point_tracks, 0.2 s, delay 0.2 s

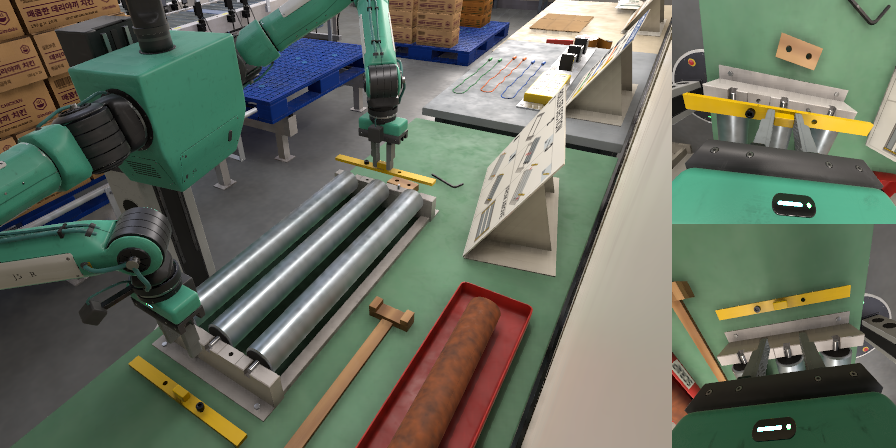R -247 189 719, 7 80 60, -82 -29 49, 44. L 119 -154 1127, 7 80 60, 83 29 -48, 28. Base. Camera 1517, -6 -80 -59
0: (159.4, 287.1, 0.647)
1: (195.1, 348.9, 0.703)
2: (169.0, 332.0, 0.734)
10: (381.8, 117.4, 1.055)
11: (390.5, 164.1, 1.116)
12: (373.9, 159.9, 1.138)
base: (0.000, 0.000, 0.000)

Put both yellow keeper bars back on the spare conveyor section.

0: (148.8, 325.4, 0.653)
1: (184.8, 384.1, 0.708)
2: (159.3, 365.8, 0.739)
10: (381.7, 116.9, 1.053)
11: (385.4, 162.7, 1.120)
12: (378.5, 160.9, 1.129)
